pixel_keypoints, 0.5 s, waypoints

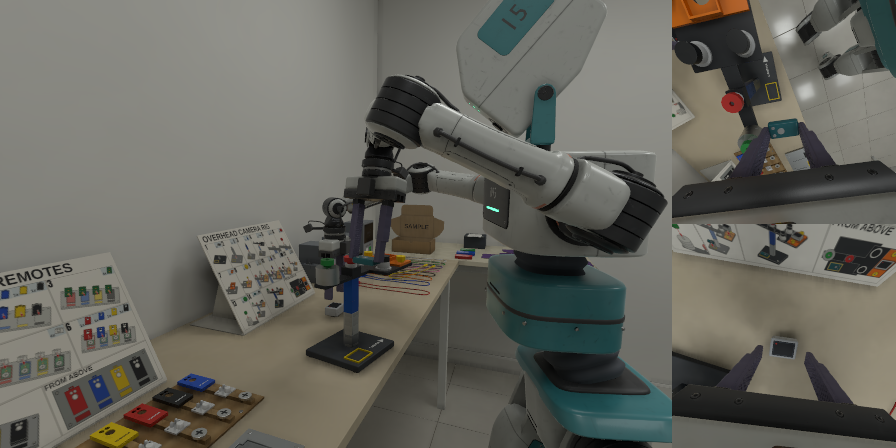R -4 208 1214, 0 99 12, 40 -11 91, 77. L 65 66 842, -13 99 -5, 79 8 -61, 53. Base. Camera 429, 0 -99 -12

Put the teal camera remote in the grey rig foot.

R498542500491606500504593500 L543490500537576507527565525 B500500500
